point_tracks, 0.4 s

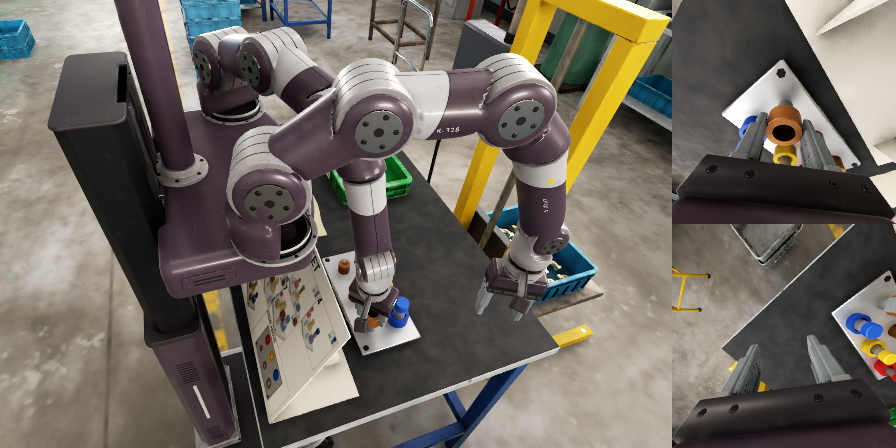R 329 171 819, -5 72 70, -98 -16 10, 63. L 83 205 922, 5 60 80, -87 -37 34, 46. Base. Camera 1660, 5 -71 -70
0: (519.0, 270.1, 0.735)
1: (518.4, 311.4, 0.815)
2: (476.6, 304.0, 0.823)
10: (372.7, 288.1, 0.826)
11: (358.8, 306.7, 0.933)
12: (384.7, 319.5, 0.911)
base: (0.000, 0.000, 0.000)

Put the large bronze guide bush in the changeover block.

0: (519.0, 270.2, 0.735)
1: (518.4, 311.5, 0.814)
2: (476.6, 304.2, 0.822)
10: (372.3, 291.2, 0.833)
11: (360.3, 310.5, 0.938)
12: (382.0, 321.4, 0.919)
